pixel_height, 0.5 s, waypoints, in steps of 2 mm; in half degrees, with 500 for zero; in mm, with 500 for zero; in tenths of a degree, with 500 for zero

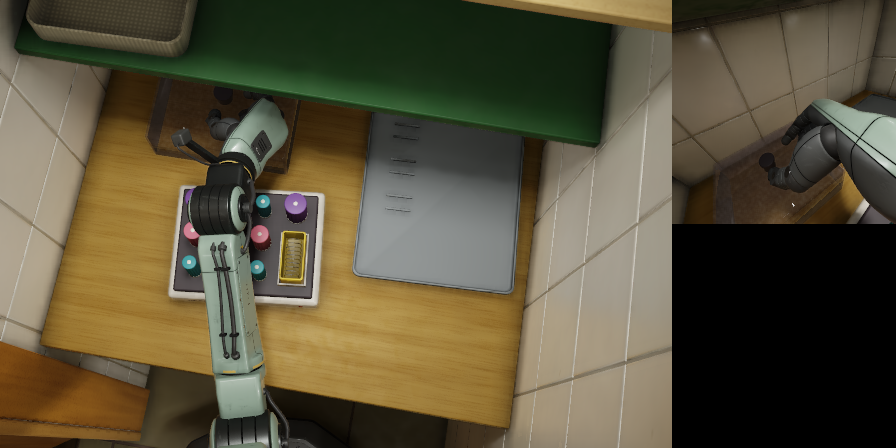R -166 1279 542, -42 68 60, 82 1 57, 28, tips 20 23 149, 20 89 150, 8 52 89, -14 48 79. Base. Camera 2273, 0 97 26, 100 0 0

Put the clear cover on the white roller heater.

R228095494503498501501t500500500i499501500m500500500r500500500 B500500500
